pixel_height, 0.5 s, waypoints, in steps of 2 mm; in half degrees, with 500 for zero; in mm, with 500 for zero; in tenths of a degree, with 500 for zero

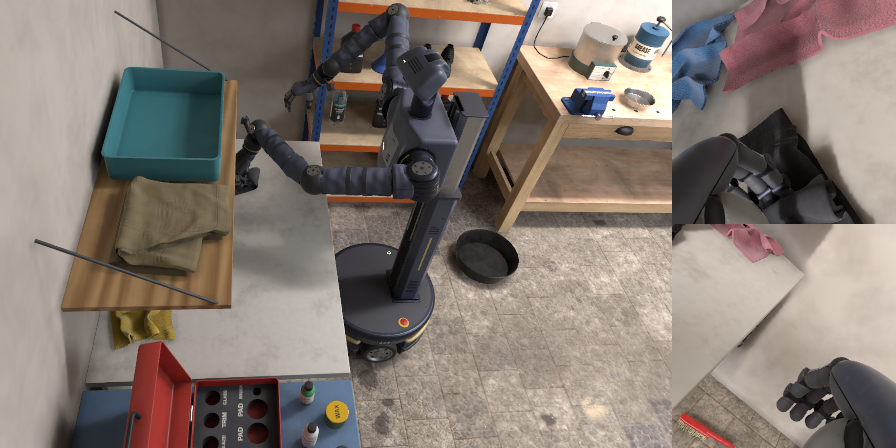R 16 1309 1834, -9 100 -2, -98 -9 -20, 55, tips 15 12 124, 21 82 125, 4 82 125, -13 82 122, -27 84 109. L -170 1368 1457, 19 98 11, 84 -22 49, 11, tips 15 -37 123, 21 -62 125, 4 -63 125, -13 -62 122, -29 -64 110. Base. Camera 2204, 10 73 68, 99 -13 0

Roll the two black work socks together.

Rt500500500i500500500m500501500r500500500l500499500 L231177423481500532530t500519501i500487500m500488500r500487500l502487499 B500500500
